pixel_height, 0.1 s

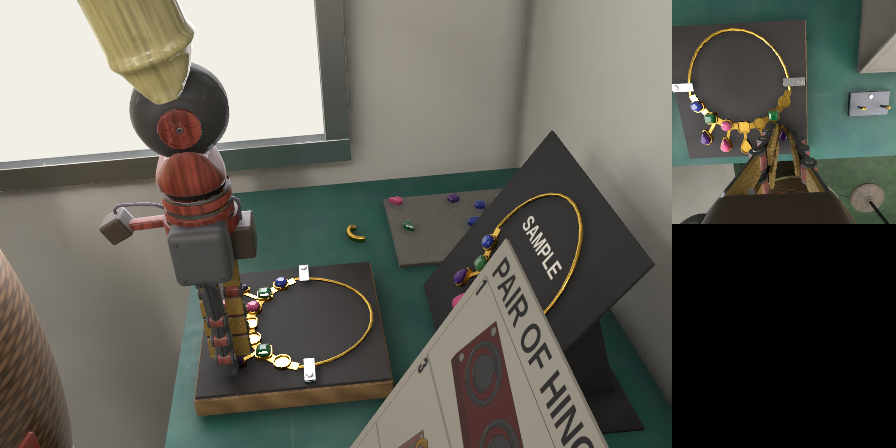R -147 514 539, 0 100 -1, 7 -1 -100, 18. Camera 567, -3 55 83, 100 6 0

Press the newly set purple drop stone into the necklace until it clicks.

R226341063500500500500
